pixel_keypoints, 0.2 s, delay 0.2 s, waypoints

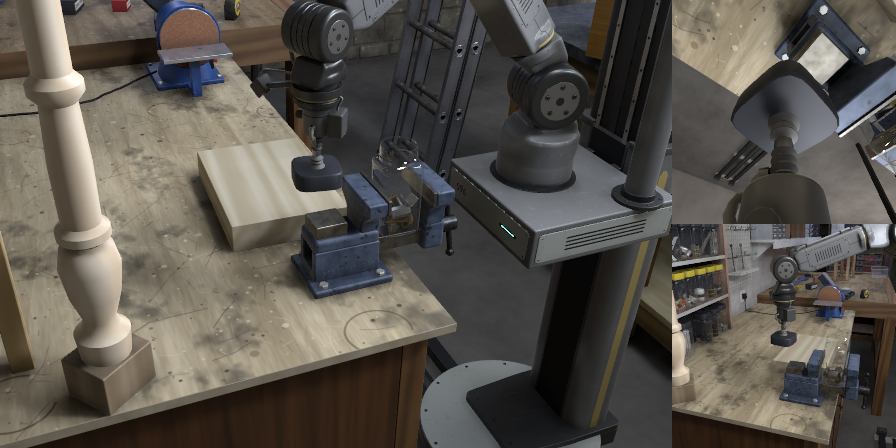R -28 -84 1071, -2 85 52, 26 -50 83, 0. Camera 722, 2 -85 -53

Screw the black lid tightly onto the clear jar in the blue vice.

R524242494521367494522358495
